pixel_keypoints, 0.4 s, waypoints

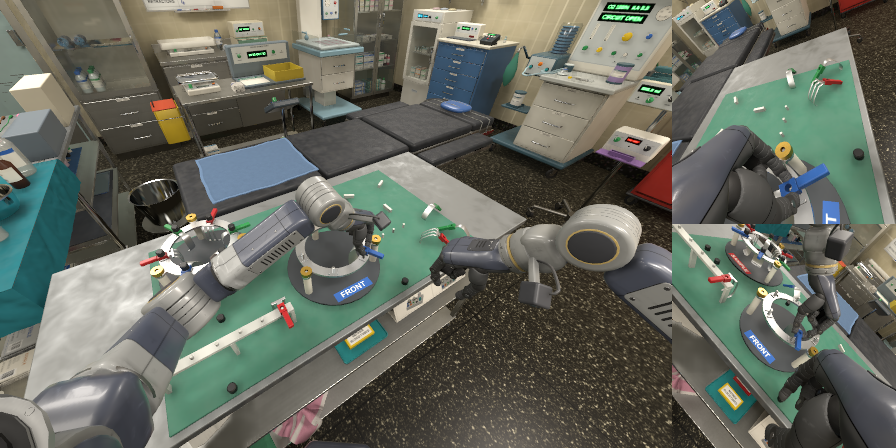R 221 123 494, 0 73 68, -75 -45 48, 17, tips 15 24 124, 15 69 125, 6 43 74, -10 40 66, -21 39 60. L 72 57 630, 15 78 61, -49 60 -64, 4, tips 15 -33 124, 16 -58 125, 7 -45 63, -10 -42 56, -22 -41 51. Base. Camera 605, 0 -73 -68

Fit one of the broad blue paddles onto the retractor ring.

R634531499621601496600583502t500500500i500500500m500500500r500500500l500500500 L522474502526536505529529498t502486495i502514495m500500501r500500500l501500501 B500500500
